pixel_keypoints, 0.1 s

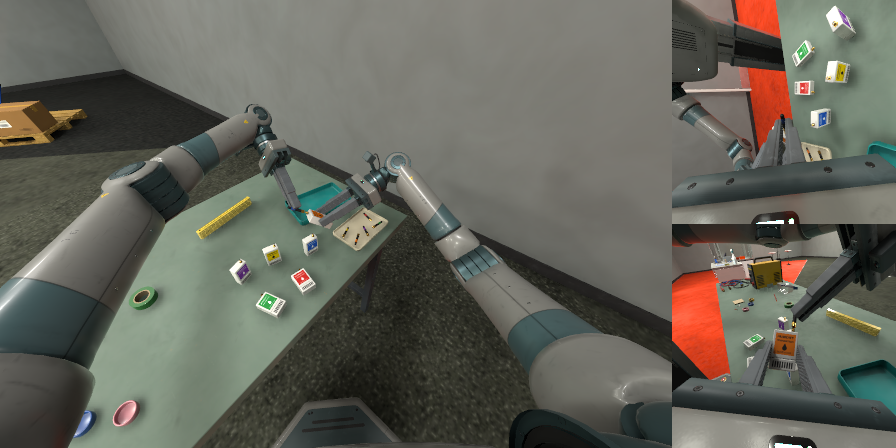R -42 -21 653, -84 54 3, -30 -51 80, 44. L -116 -54 632, 42 91 0, -49 23 84, 6. Camera 611, 0 -70 -71

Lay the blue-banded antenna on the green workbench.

R519454500487495506482481494 L433408483451468478453465488
